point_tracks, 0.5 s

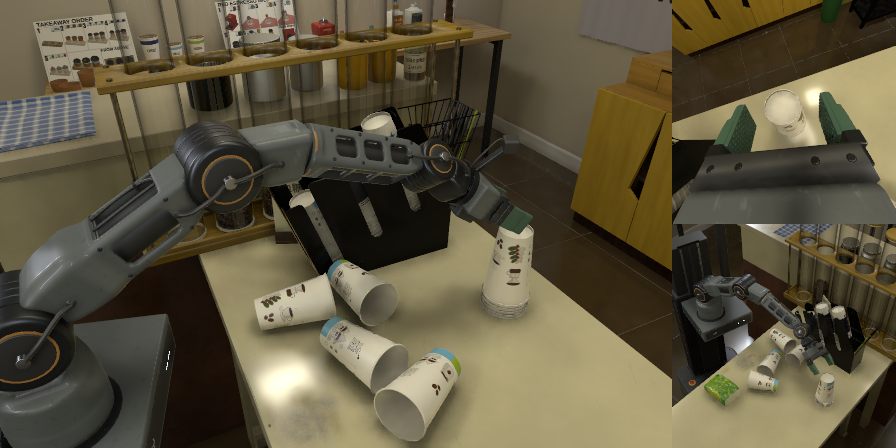R 299 -25 929, 83 35 43, 22 51 -83, 79. Base. Camera 1567, -3 -84 -54
0: (456.0, 181.8, 0.877)
1: (493.1, 195.3, 0.970)
2: (520.7, 222.9, 0.888)
base: (0.000, 0.000, 0.000)

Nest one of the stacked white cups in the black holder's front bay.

0: (460.3, 190.3, 0.888)
1: (496.7, 201.6, 0.981)
2: (524.7, 228.2, 0.901)
